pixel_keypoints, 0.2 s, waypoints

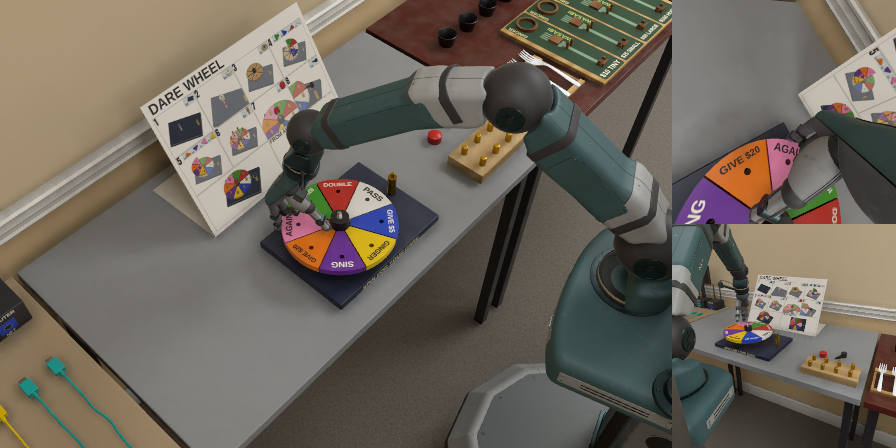R -64 3 1441, 39 69 60, -84 0 55, 65, tips 15 -6 124, 15 105 124, 7 43 74. Base. Camera 1224, -1 -62 -78

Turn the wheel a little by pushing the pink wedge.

R433427497477497499446496494t500513500i500500500m500500500 B500500500
